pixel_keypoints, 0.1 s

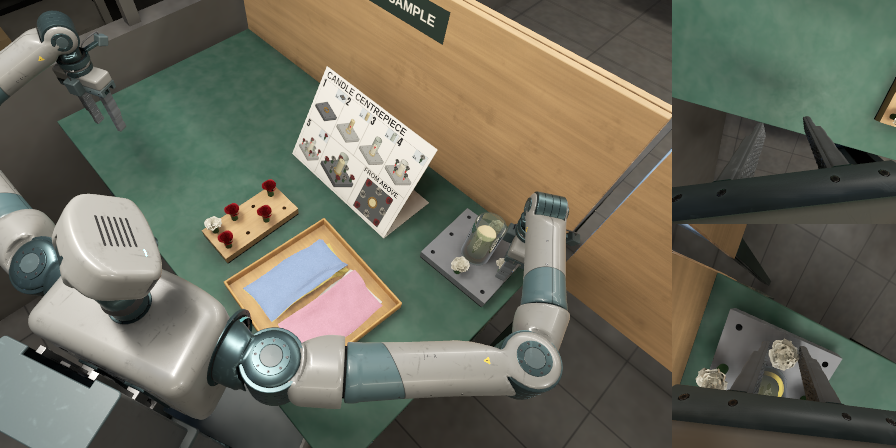R 438 111 1141, -1 54 84, -49 73 -47, 46. L -601 -272 1166, -1 54 84, 92 33 -20, 61. Base. Camera 1078, 1 -54 -84

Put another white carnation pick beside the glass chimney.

R683528500671545503662580497 L253291500 B500500500
